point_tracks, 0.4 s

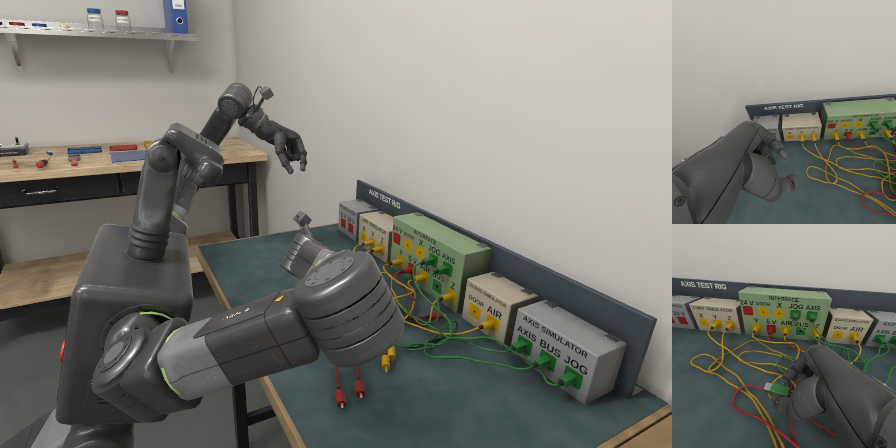R 23 140 946, -10 57 82, 96 -17 23, 4, tips 17 33 124, 16 58 125, 7 45 63, -10 43 56, -22 41 51. L -104 -148 1122, 32 95 0, -69 24 -69, 14, tips 15 -26 125, 15 -67 125, 6 -43 74, -10 -40 66, -21 -39 60. Base. Camera 531, 2 -94 -35
0: (352.5, 259.6, 0.848)
1: (340.1, 287.7, 0.944)
2: (350.4, 285.5, 0.949)
3: (0.017, 0.033, 0.124)
4: (0.016, 0.058, 0.125)
5: (0.007, 0.045, 0.063)
6: (-0.010, 0.043, 0.056)
7: (-0.022, 0.041, 0.051)
10: (280.4, 123.0, 1.121)
11: (290.3, 167.4, 1.110)
12: (300.0, 165.5, 1.133)
13: (0.015, -0.026, 0.125)
14: (0.015, -0.067, 0.125)
15: (0.006, -0.043, 0.074)
16: (-0.010, -0.040, 0.066)
17: (-0.021, -0.039, 0.060)
base: (0.000, 0.000, 0.000)

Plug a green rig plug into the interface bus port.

0: (356.9, 259.7, 0.857)
1: (362.9, 287.9, 0.953)
2: (371.7, 288.7, 0.947)
3: (0.018, 0.049, 0.119)
4: (0.019, 0.042, 0.120)
7: (-0.021, 0.041, 0.052)
10: (280.1, 122.9, 1.122)
11: (290.1, 167.3, 1.110)
12: (299.8, 165.4, 1.133)
13: (0.015, -0.026, 0.124)
17: (-0.021, -0.040, 0.059)
